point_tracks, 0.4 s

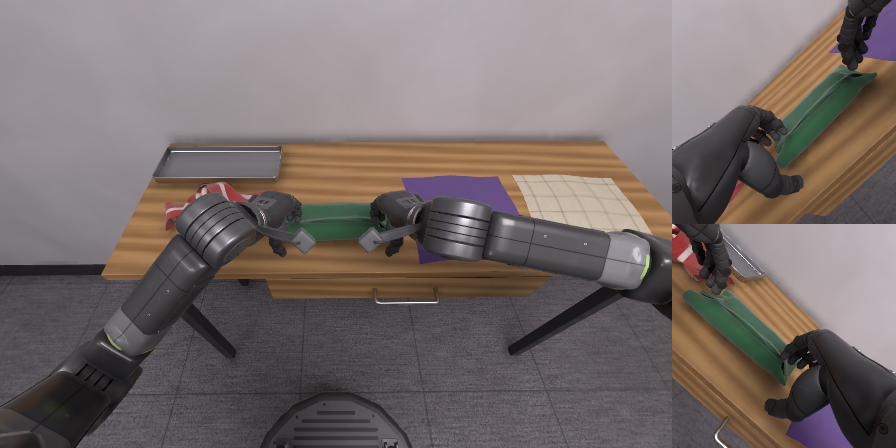R 92 18 581, -8 51 86, -25 -85 48, 60, tips 15 9 125, 21 85 126, 4 85 126, -13 85 122, -28 89 109. L -92 19 581, 7 50 86, -24 85 -48, 62, tips 15 -9 125, 21 -86 125, 4 -85 125, -13 -83 122, -28 -88 110. Base. Head 0 50. Camera 1378, 0 -61 -79
0: (398.4, 196.5, 0.478)
1: (389.2, 250.9, 0.562)
2: (376.0, 215.2, 0.600)
3: (0.015, 0.009, 0.125)
4: (0.021, 0.085, 0.126)
5: (0.004, 0.085, 0.126)
6: (-0.013, 0.085, 0.122)
7: (-0.028, 0.089, 0.109)
10: (272.0, 197.1, 0.478)
11: (280.8, 251.6, 0.562)
12: (293.9, 215.1, 0.601)
13: (0.015, -0.009, 0.125)
14: (0.021, -0.086, 0.125)
15: (0.004, -0.085, 0.125)
16: (-0.013, -0.083, 0.122)
17: (-0.028, -0.088, 0.110)
base: (0.000, 0.000, 0.000)
head: (0.000, 0.872)

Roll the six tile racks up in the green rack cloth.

0: (387.2, 184.9, 0.497)
1: (382.9, 244.7, 0.574)
2: (366.5, 203.0, 0.624)
3: (0.015, 0.000, 0.124)
4: (0.021, 0.094, 0.126)
5: (0.004, 0.094, 0.126)
6: (-0.013, 0.094, 0.122)
7: (-0.028, 0.095, 0.107)
10: (282.4, 185.4, 0.497)
11: (286.7, 245.0, 0.574)
12: (302.6, 203.3, 0.624)
13: (0.015, 0.001, 0.124)
14: (0.021, -0.094, 0.125)
15: (0.004, -0.094, 0.125)
16: (-0.013, -0.095, 0.122)
17: (-0.028, -0.095, 0.107)
